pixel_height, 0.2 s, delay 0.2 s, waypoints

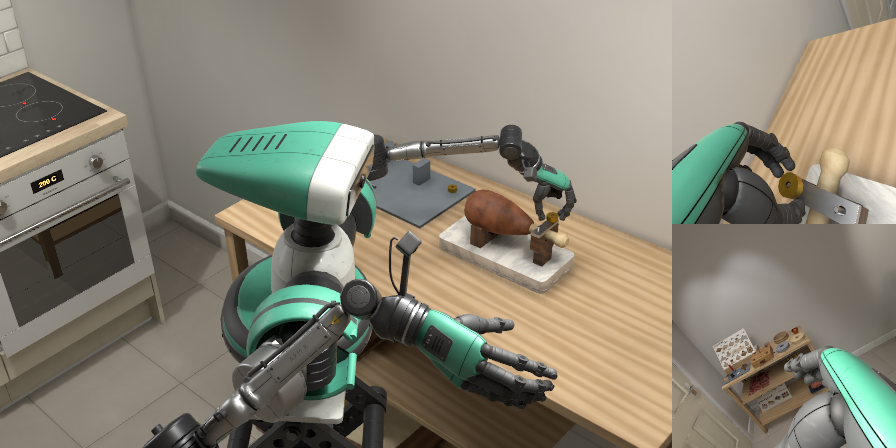R 197 790 856, 90 38 22, 27 -8 -96, 96, tips 15 -12 123, 21 106 124, 4 106 125, -13 107 122, -28 104 102. L 436 1170 1727, 0 100 0, -100 0 -8, 31, tips 16 -24 125, 24 -69 125, 6 -70 125, -10 -40 60, -22 -40 53. Base. Camera 1325, -3 56 83, 100 6 0

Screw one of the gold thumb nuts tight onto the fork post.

R524349534 L552213155500411499500t499500500i500500500m500499500r500500503l501501506 B500500500
